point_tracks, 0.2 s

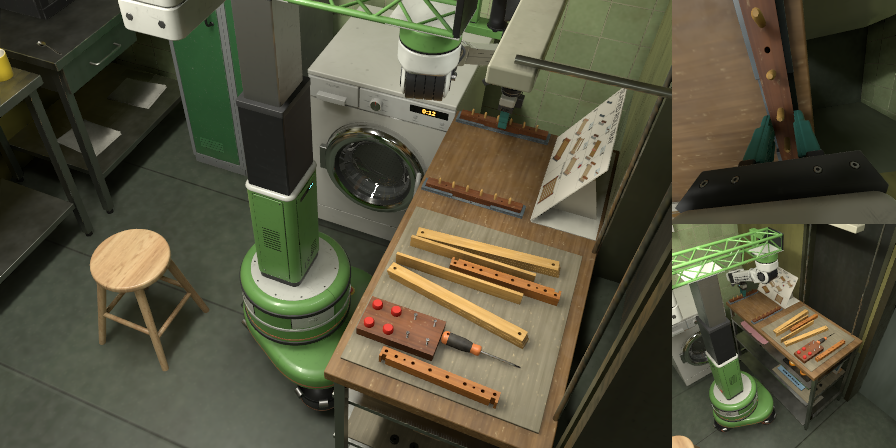R 573 -350 2249, -1 68 73, 41 -67 62, 29. Base. Camera 2311, -1 -68 -73
0: (509.9, 91.5, 2.161)
1: (501.1, 124.7, 2.234)
2: (504.6, 116.5, 2.264)
base: (0.000, 0.000, 0.000)

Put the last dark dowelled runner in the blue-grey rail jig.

0: (509.8, 92.3, 2.163)
1: (502.4, 123.0, 2.244)
2: (503.9, 119.5, 2.257)
